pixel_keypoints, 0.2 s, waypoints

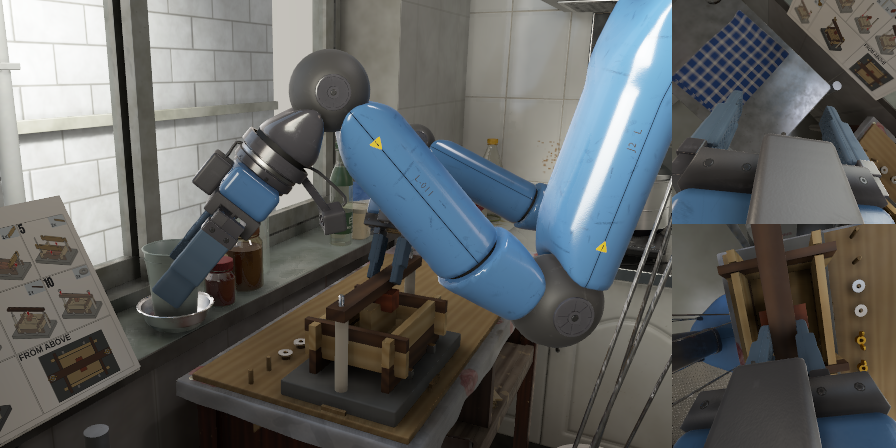R 80 82 1006, -23 96 -17, -88 -13 45, 29. L -150 45 598, -65 75 12, -11 -24 96, 94. Base. Camera 496, 1 -97 -24

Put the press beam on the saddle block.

R563469500566578497530569503 L423427500 B500500500
